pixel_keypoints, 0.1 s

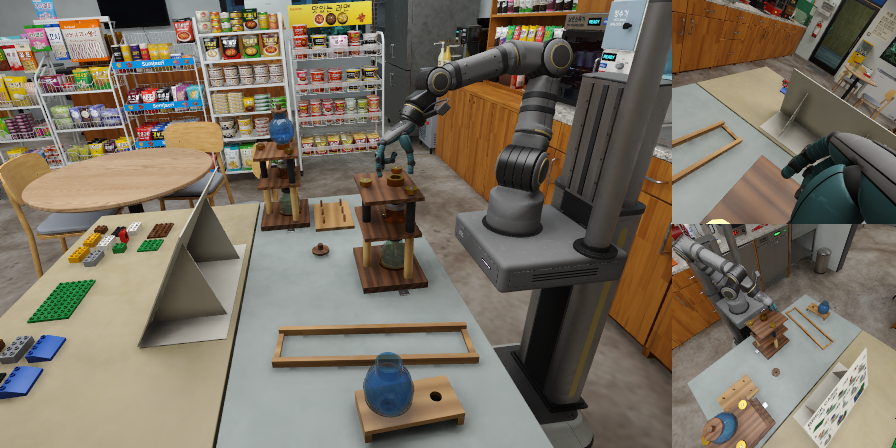R 135 -121 901, 10 98 19, -99 12 -12, 40, tips 13 3 104, 13 75 105, 5 36 62. Base. Camera 615, -5 -89 -46

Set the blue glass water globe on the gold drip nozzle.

R553361425571442437543449429t500500500i500500500m500500500 B500500500
